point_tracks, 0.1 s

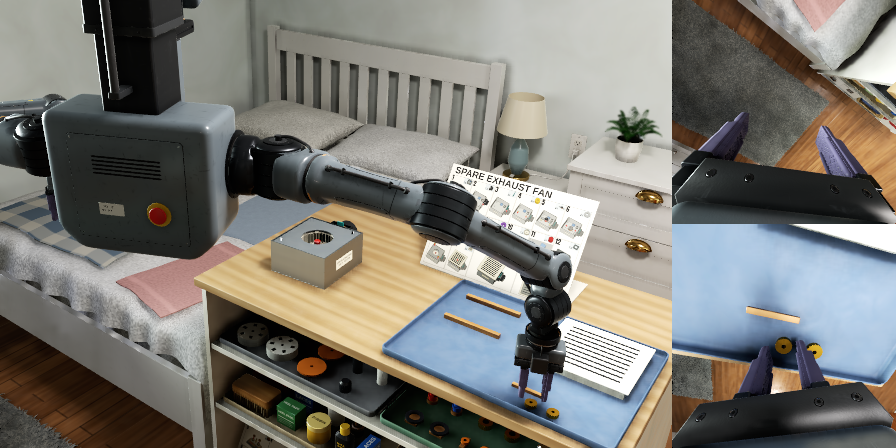R 409 347 1496, -2 90 44, 97 13 -22, 34. L -686 -19 1891, -2 90 44, 98 11 -19, 94. Base. Camera 1004, 2 -90 -44
0: (540.4, 342.5, 1.443)
1: (518.7, 388.0, 1.502)
2: (545.7, 392.7, 1.490)
10: (66.4, 173.4, 1.838)
11: (93.1, 218.2, 1.881)
12: (53.6, 213.5, 1.902)
base: (0.000, 0.000, 0.000)

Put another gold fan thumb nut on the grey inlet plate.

0: (539.9, 344.2, 1.446)
1: (518.4, 389.6, 1.504)
2: (545.4, 394.2, 1.492)
10: (66.5, 173.5, 1.838)
11: (93.2, 218.2, 1.881)
12: (53.7, 213.5, 1.902)
